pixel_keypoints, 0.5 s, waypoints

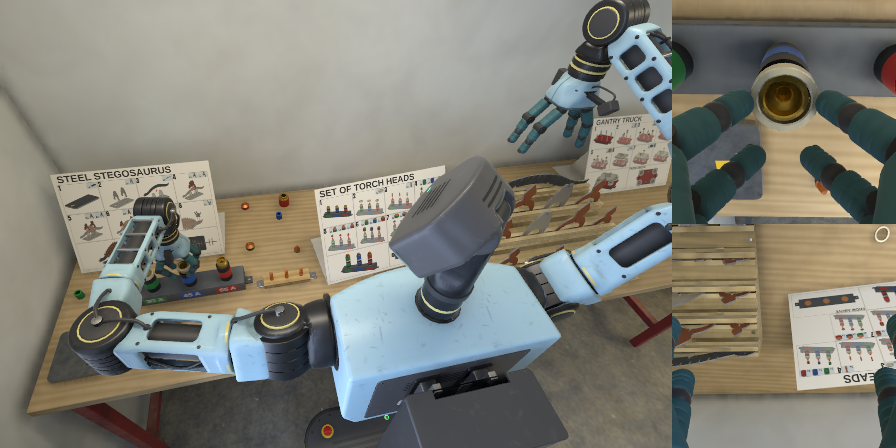R 433 -174 718, -5 68 73, -98 13 -18, 112, tips 19 -66 131, 19 66 131, -19 66 131, -19 -66 131. L -413 122 941, -5 68 73, 97 -13 19, 34, tips 19 25 131, 19 -25 131, -19 -19 130, -19 18 129. Base. Camera 922, 5 -68 -74

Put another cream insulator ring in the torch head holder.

R741287500736368500680376500 L335529512355569509340572512t500495499i500507498m500500500r500500500 B500500500
